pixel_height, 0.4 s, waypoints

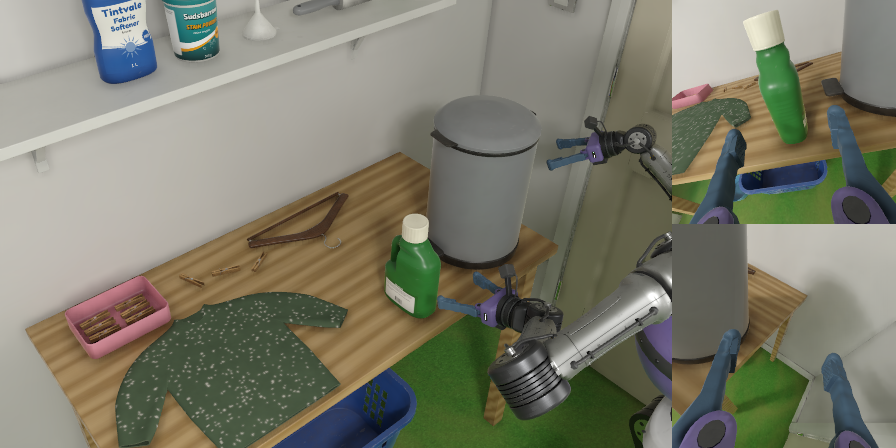R 580 985 1552, -80 46 39, 44 0 90, 100. L 263 1033 1081, -63 26 73, 76 0 65, 100. Camera 1171, 0 62 79, 100 1 0

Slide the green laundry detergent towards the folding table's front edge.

done
